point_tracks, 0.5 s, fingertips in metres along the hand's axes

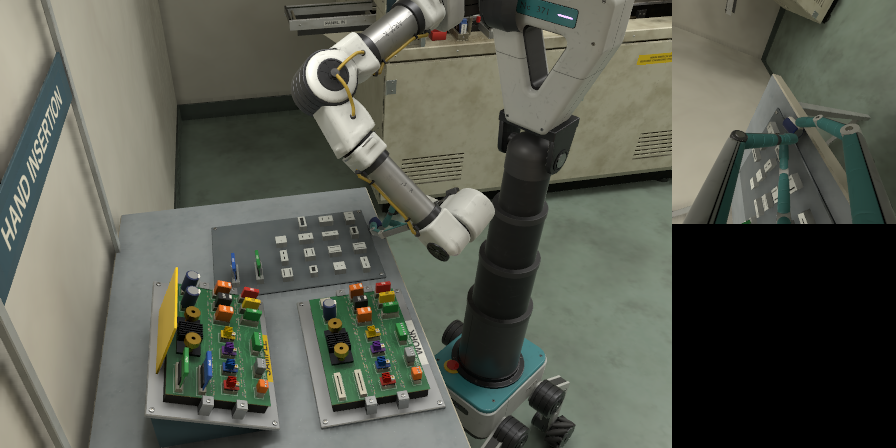R 107 -14 1409, -48 1 88, 11 99 4, 34, tips 0 17 189, 23 14 200, -23 13 200. Base. Camera 892, -1 -79 -61
0: (413.2, 215.4, 1.304)
1: (380.8, 205.0, 1.408)
2: (383.3, 228.5, 1.410)
3 thumb: (0.000, 0.017, 0.189)
4 index: (0.023, 0.014, 0.200)
5 middle: (-0.023, 0.013, 0.200)
base: (0.000, 0.000, 0.000)

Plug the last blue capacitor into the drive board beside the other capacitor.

0: (411.1, 218.5, 1.313)
1: (379.2, 207.5, 1.418)
2: (381.8, 231.7, 1.420)
3 thumb: (0.000, 0.019, 0.187)
4 index: (0.022, 0.014, 0.200)
